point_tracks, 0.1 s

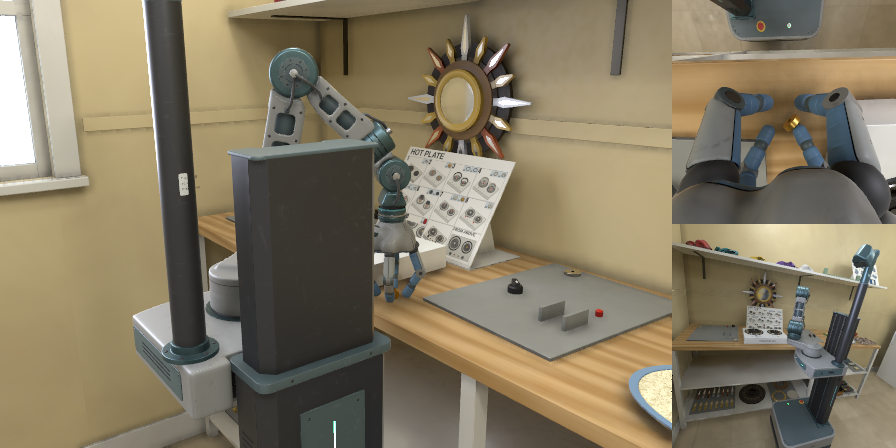R 123 145 1334, 2 97 25, 19 -25 95, 46, tips 0 -32 157, 32 0 158, 0 32 158, -32 0 158. Base. Camera 505, -2 -97 -25
0: (390.9, 236.3, 1.304)
1: (389.0, 293.8, 1.303)
2: (392.1, 283.2, 1.365)
3: (0.000, -0.032, 0.157)
4: (0.032, 0.000, 0.158)
5: (0.000, 0.032, 0.158)
6: (-0.032, 0.000, 0.158)
base: (0.000, 0.000, 0.000)

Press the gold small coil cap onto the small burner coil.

0: (390.3, 235.7, 1.301)
1: (388.5, 293.3, 1.300)
2: (391.6, 282.9, 1.362)
6: (-0.033, 0.000, 0.158)
